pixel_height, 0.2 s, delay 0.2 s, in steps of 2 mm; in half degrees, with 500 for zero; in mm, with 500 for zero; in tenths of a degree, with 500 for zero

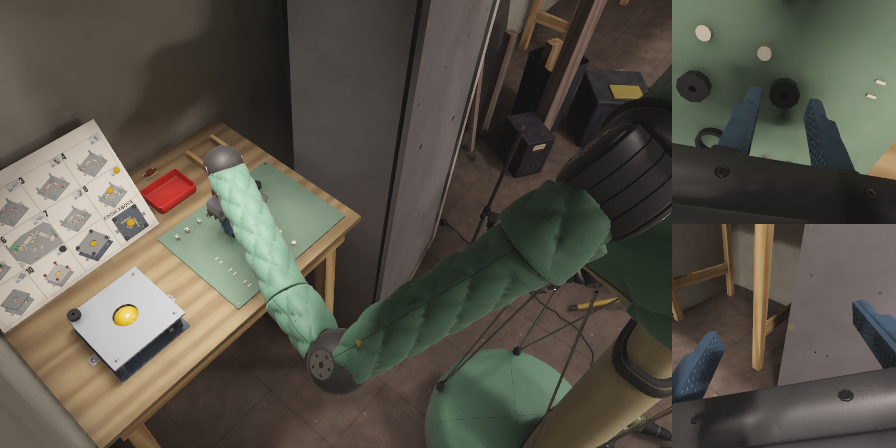R 548 1290 892, -97 14 17, 11 -34 93, 110. L -222 1076 857, 0 100 0, -58 0 -81, 38. Base. Camera 1983, 2 78 63, 100 -3 0

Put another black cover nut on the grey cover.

R515266346 L234225450500476500500 B500500500
